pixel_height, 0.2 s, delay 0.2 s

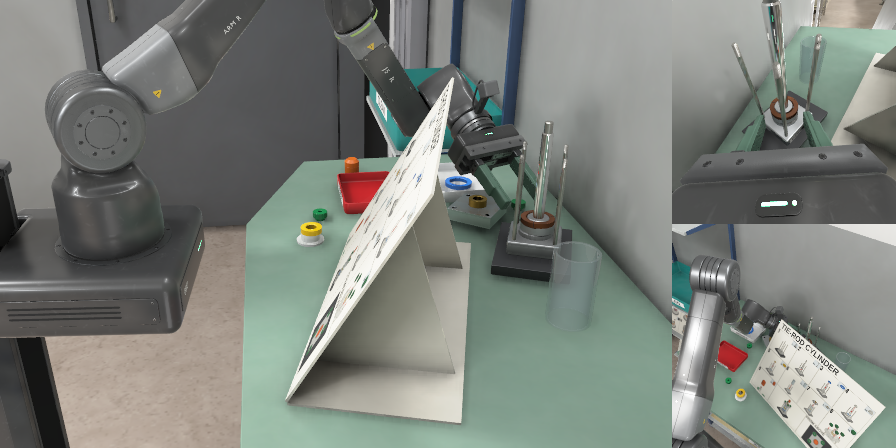R 270 445 1008, 40 50 -77, -89 0 -47, 54. Base. Camera 531, -1 44 90, 100 2 0

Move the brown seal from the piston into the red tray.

R534208077500500500500 B500500500
